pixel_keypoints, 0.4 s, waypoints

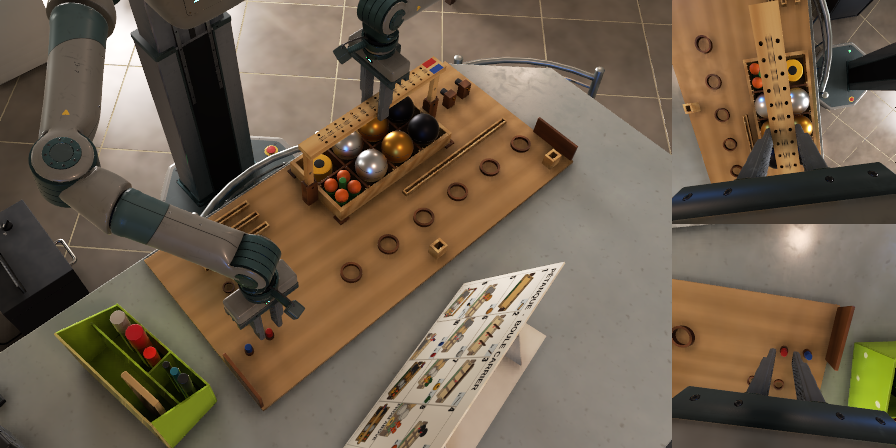R -130 195 1312, 0 52 85, -76 55 -34, 30. L 82 -247 1438, 0 52 85, -65 -65 40, 40. Base. Camera 2181, 0 -53 -85

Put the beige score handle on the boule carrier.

R426610500 L540268507529319505545338508 B500500500
